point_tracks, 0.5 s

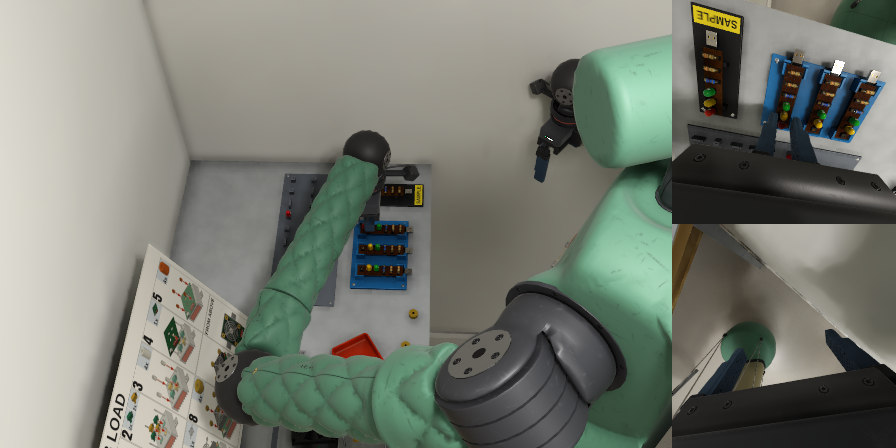R 444 -133 1781, 5 59 80, 68 -61 41, 110. L 69 -7 1813, 6 59 80, -7 81 -59, 19. Base. Camera 2359, -6 -59 -80
0: (566.2, 115.6, 1.684)
1: (537.6, 176.0, 1.754)
2: (574.8, 138.3, 1.807)
10: (367.2, 182.7, 1.716)
11: (368.4, 227.3, 1.802)
12: (369.4, 212.0, 1.824)
base: (0.000, 0.000, 0.000)

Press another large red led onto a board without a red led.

10: (338.3, 187.9, 1.703)
11: (340.9, 232.6, 1.789)
12: (342.3, 217.1, 1.811)
